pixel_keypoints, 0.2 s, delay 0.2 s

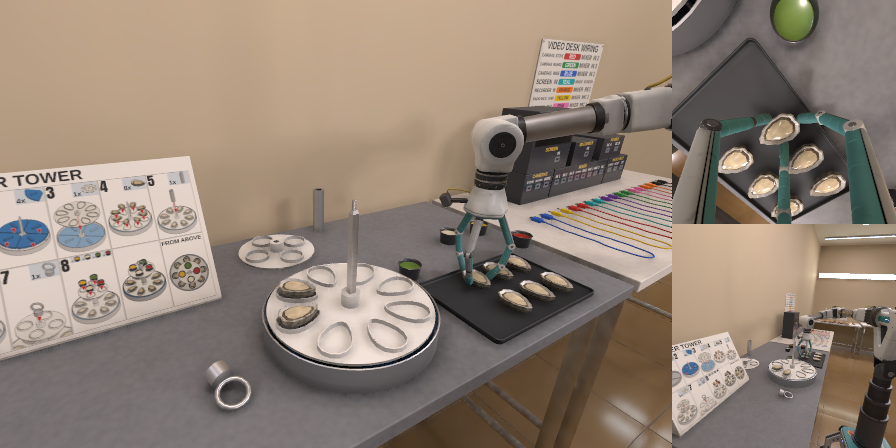R 304 111 809, -1 92 39, 61 -30 74, 45, tips 0 -28 199, 25 15 199, -25 15 199. Base. Camera 1253, 1 -92 -38

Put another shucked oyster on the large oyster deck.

R645481482631565490640552475t500507498i492495498m509494498 B500500500
